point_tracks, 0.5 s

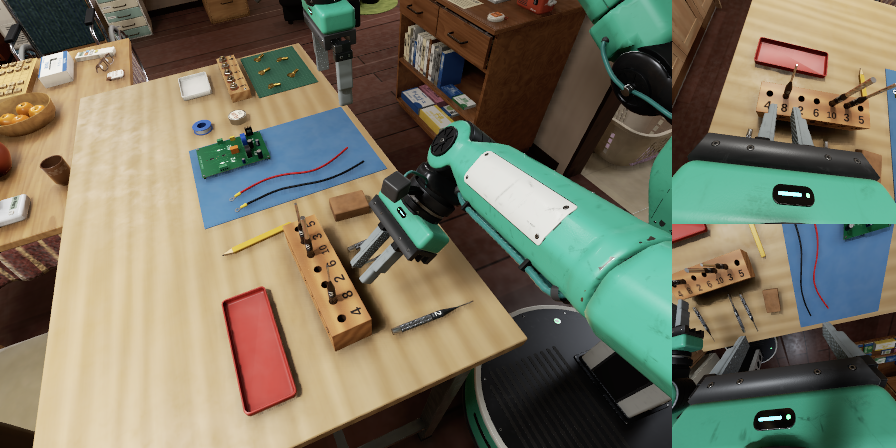R -4 -237 599, 8 64 76, -31 -71 63, 110. L 42 65 542, -57 71 41, -40 -68 62, 21. Camera 583, -8 -64 -77
0: (324.8, -4.0, 0.508)
1: (345.4, 97.5, 0.558)
2: (320.8, 60.5, 0.640)
10: (417.8, 208.0, 0.493)
11: (357.7, 256.7, 0.555)
12: (370.0, 277.5, 0.529)

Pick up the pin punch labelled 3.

0: (325.0, -3.9, 0.507)
1: (345.5, 97.6, 0.558)
2: (320.9, 60.5, 0.640)
10: (418.2, 208.1, 0.498)
11: (357.6, 256.2, 0.558)
12: (369.9, 276.8, 0.533)
